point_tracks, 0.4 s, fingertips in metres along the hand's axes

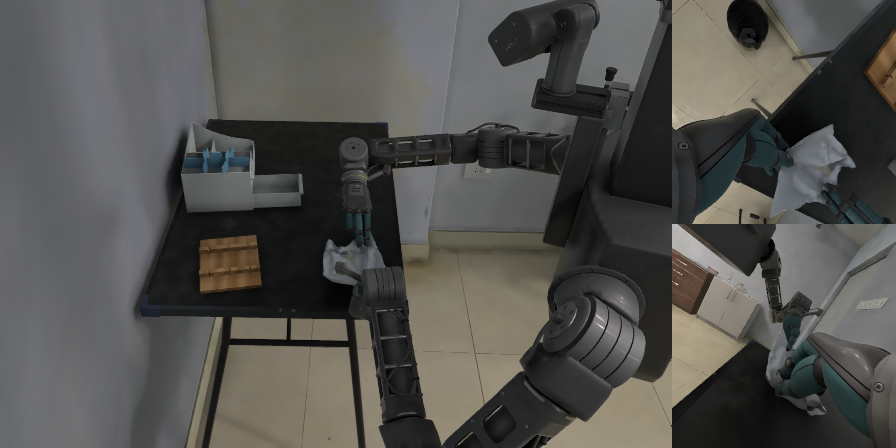R 63 40 1459, 3 99 17, -3 17 -99, 0, tips 14 41 125, 24 48 125, 6 50 127, -10 44 55. L 58 127 1327, 7 -39 92, 24 -89 -39, 0, tips 18 -46 125, 22 -57 128, 5 -39 121, -13 -47 122. Base. Camera 1737, 2 -79 -61
0: (360.4, 189.6, 1.439)
1: (361.7, 239.2, 1.468)
2: (361.8, 240.8, 1.449)
3 thumb: (0.014, 0.041, 0.125)
4 index: (0.024, 0.048, 0.125)
5 middle: (0.006, 0.050, 0.127)
6 ring: (-0.010, 0.044, 0.055)
10: (360.0, 310.8, 1.216)
11: (363.1, 278.0, 1.323)
12: (360.7, 285.9, 1.330)
13 thumb: (0.018, -0.046, 0.125)
14 index: (0.022, -0.057, 0.128)
15 middle: (0.005, -0.039, 0.121)
16 ring: (-0.013, -0.047, 0.122)
base: (0.000, 0.000, 0.000)

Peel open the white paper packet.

0: (360.4, 181.6, 1.431)
1: (361.8, 230.5, 1.471)
2: (362.1, 233.5, 1.438)
3 thumb: (0.015, 0.030, 0.124)
4 index: (0.024, 0.065, 0.126)
5 middle: (0.006, 0.064, 0.126)
6 ring: (-0.010, 0.041, 0.063)
10: (359.9, 311.3, 1.214)
11: (362.9, 278.4, 1.321)
12: (360.4, 286.3, 1.329)
13 thumb: (0.022, -0.091, 0.095)
14 index: (0.018, -0.021, 0.109)
15 middle: (0.006, -0.034, 0.118)
